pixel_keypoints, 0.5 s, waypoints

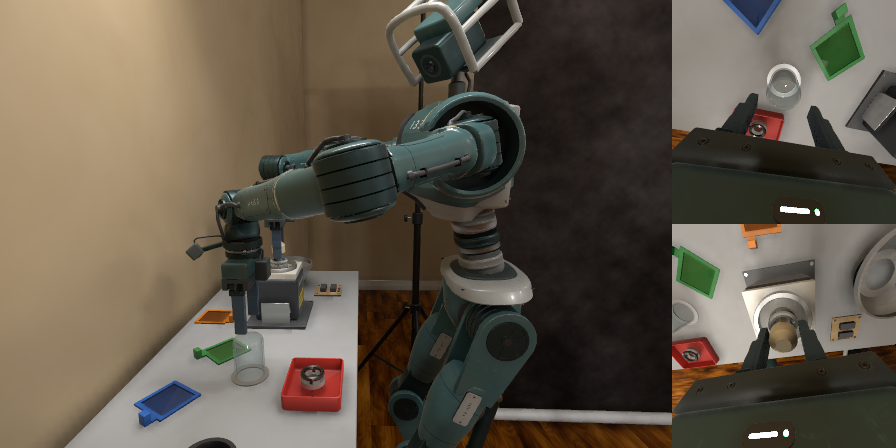R -145 68 959, 2 98 21, -2 -21 98, 40. L -165 174 706, 1 98 19, 6 -19 98, 70. Base. Camera 425, -1 -98 -19

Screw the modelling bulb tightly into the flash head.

R440469500449542508436536492 L407545500
